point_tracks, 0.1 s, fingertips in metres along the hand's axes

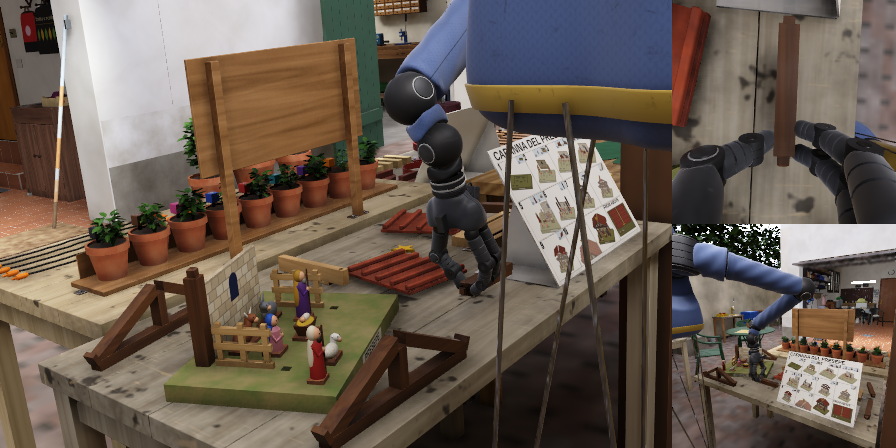R 244 102 1387, 26 89 37, 74 7 -67, 17, tips 0 -20 176, 15 20 178, -15 20 178. Base. Camera 554, -9 -96 -26
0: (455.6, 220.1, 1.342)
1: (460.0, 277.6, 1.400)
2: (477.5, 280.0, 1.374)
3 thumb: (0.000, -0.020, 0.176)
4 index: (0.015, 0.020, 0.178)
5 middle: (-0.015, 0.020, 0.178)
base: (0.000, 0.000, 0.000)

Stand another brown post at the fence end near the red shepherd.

0: (437.4, 206.5, 1.325)
1: (445.2, 269.4, 1.366)
2: (456.0, 270.0, 1.351)
3 thumb: (0.000, 0.008, 0.161)
4 index: (0.015, -0.003, 0.168)
5 middle: (-0.015, -0.004, 0.168)
